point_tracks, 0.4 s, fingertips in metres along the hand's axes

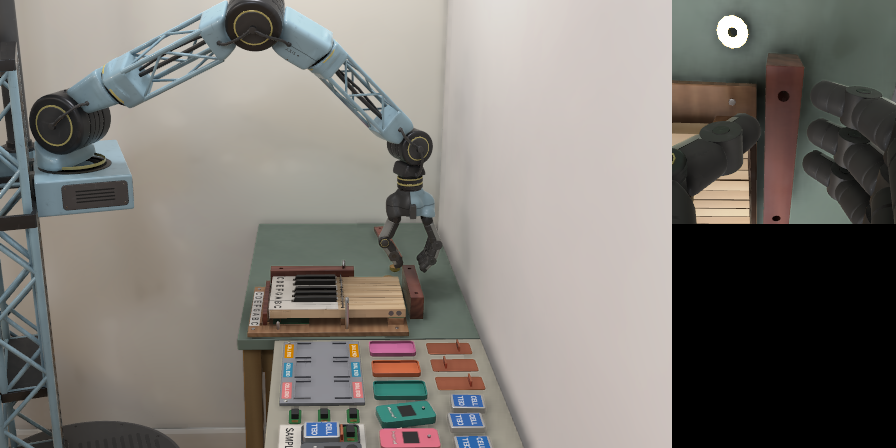R 178 83 2073, 4 95 32, 100 -4 2, 35, tips 0 -30 176, 30 27 178, 0 28 178, -30 27 178. Camera 833, 0 -95 -32
0: (409.3, 209.7, 2.035)
1: (398.2, 258.3, 2.072)
2: (421.2, 257.3, 2.073)
3 thumb: (0.000, -0.030, 0.176)
4 index: (0.030, 0.027, 0.178)
5 middle: (0.000, 0.028, 0.178)
6 ring: (-0.030, 0.027, 0.178)

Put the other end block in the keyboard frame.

0: (409.1, 215.6, 2.039)
1: (398.2, 263.9, 2.077)
2: (421.0, 262.9, 2.078)
